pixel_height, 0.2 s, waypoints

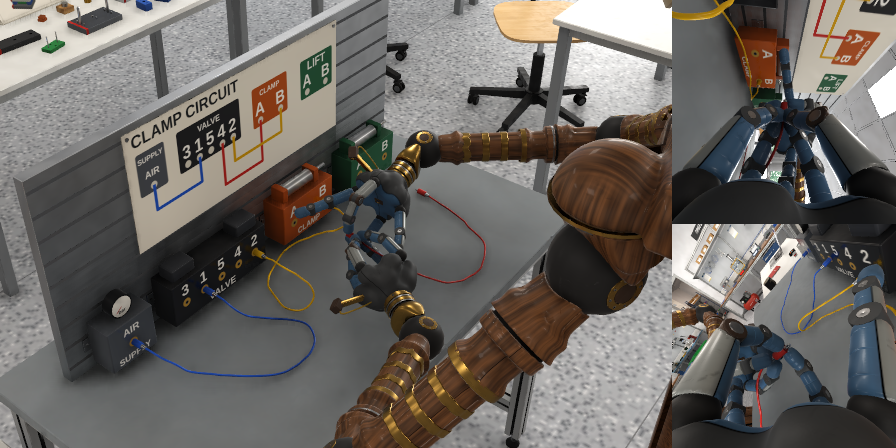R 26 1153 1465, -60 26 -76, 16 97 20, 7, tips 0 -13 162, 125 0 173, 1 14 162, -124 -1 174. L 52 1153 1443, -37 -4 93, -70 -65 -31, 2, tips 0 8 178, 10 0 178, 1 -13 179, -11 1 180. Base. Camera 1286, 0 61 79, 100 0 0

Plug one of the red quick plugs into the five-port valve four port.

R346236133500500500493t500503497i503500498m498493495r500500500 L359242133500500500498t500492495i488500493m499514492r515499491 B500500500
